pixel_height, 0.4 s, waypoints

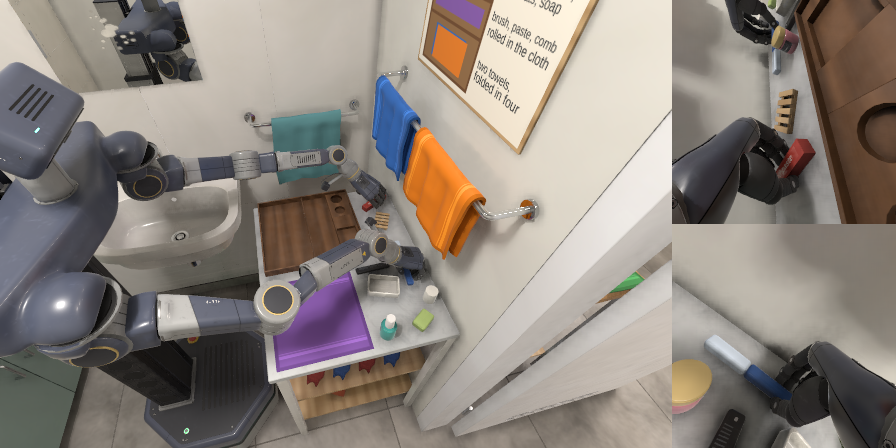R 218 832 561, 12 99 3, 97 -12 23, 15, tips 16 30 125, 21 60 126, 4 60 125, -13 59 122, -28 56 109. L 134 832 866, 38 87 30, -62 1 78, 23, tips 15 -27 125, 21 -68 126, 4 -62 127, -12 -61 122, -28 -61 109. Base. Camera 850, -1 74 67, 100 1 0

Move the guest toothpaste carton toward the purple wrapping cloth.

R406269015500500500485t501513497i499492498m500497499r500497499l500500500 L372201015500500501495t500499499i500509500m500500498r500507500l500507500
